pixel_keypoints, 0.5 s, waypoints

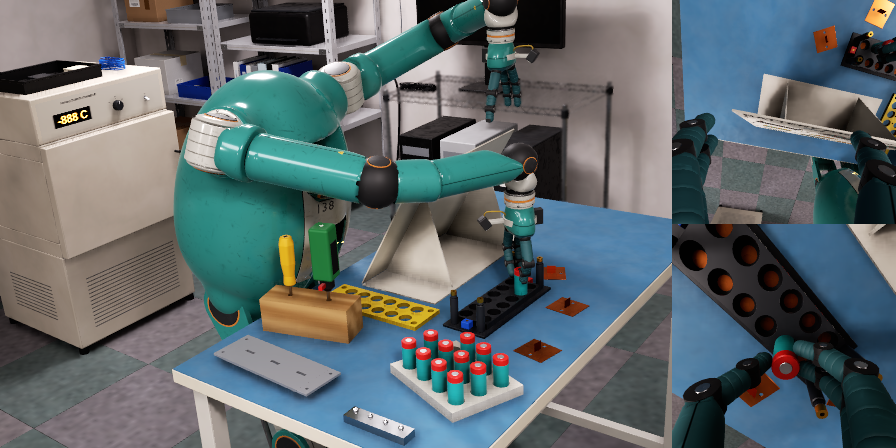R 372 97 1715, 9 93 37, -13 -35 93, 21, tips 0 -20 145, 12 17 146, -12 19 147. L 371 -261 1901, 8 93 35, -50 34 -79, 126, tips 0 75 145, 12 -74 147, -12 -74 147. Base. Camera 793, -8 -93 -35

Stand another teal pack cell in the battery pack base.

R681481498685571496677557500t500498500i500504500m500502500 L663245500
